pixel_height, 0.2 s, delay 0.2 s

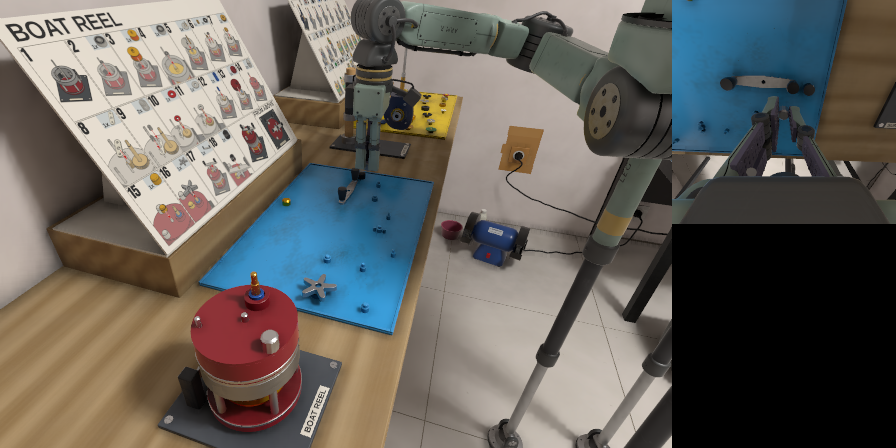R 68 318 721, 0 100 0, 27 0 96, 13. Camera 387, 1 55 84, 100 -1 0

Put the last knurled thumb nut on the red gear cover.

R358141126499493500487
